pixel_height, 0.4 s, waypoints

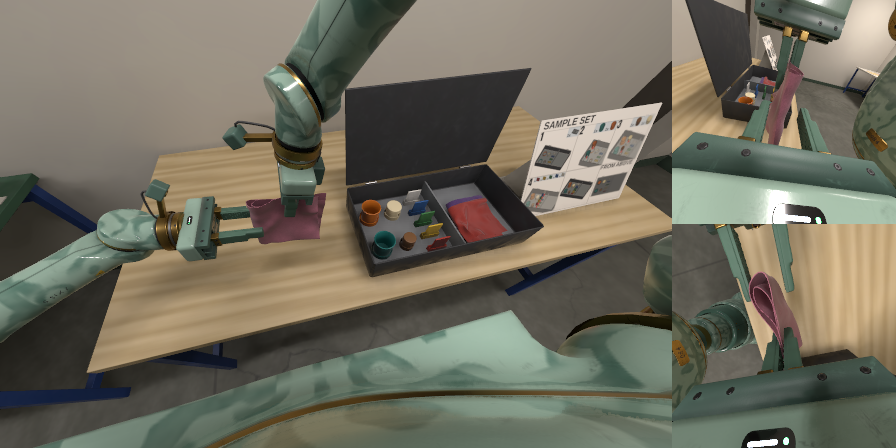R -88 334 269, -24 97 -5, -22 -1 98, 3. L -152 349 249, 97 11 21, 22 -1 -98, 40. Base. Head -14 55. Camera 604, 0 82 57, 100 0 0

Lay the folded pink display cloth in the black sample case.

R292207270500500500497 L199227265 B500500500
